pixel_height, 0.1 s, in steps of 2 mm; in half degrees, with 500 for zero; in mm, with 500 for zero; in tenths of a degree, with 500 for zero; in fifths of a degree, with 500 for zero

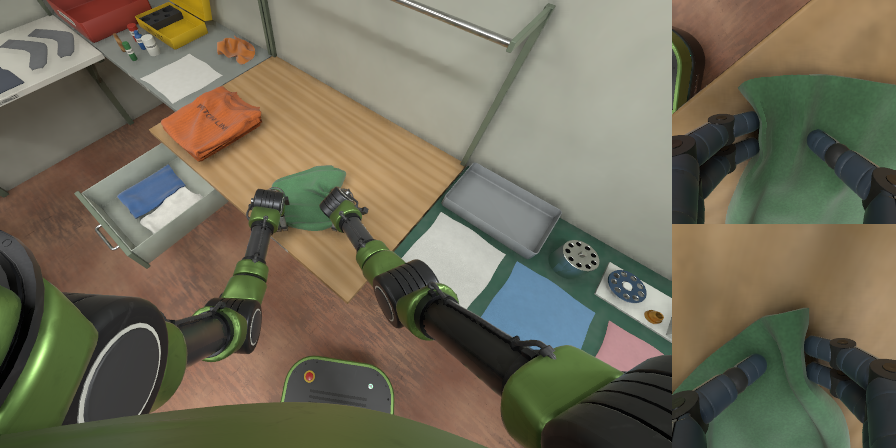R 19 902 529, -1 100 4, -25 4 -97, 29, tips 0 -22 143, 12 24 145, -12 24 145. L -189 901 534, 2 100 4, -13 -4 99, 36, tips 0 27 145, 12 -27 146, -12 -26 146. Base. Head 8 60. Camera 1719, 0 87 50, 100 0 0

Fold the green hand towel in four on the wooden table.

R340220407500500500479t500511497i500490497m500490497 L281219407500500500478t500487497i500510498m500510498 B500500500 E499500
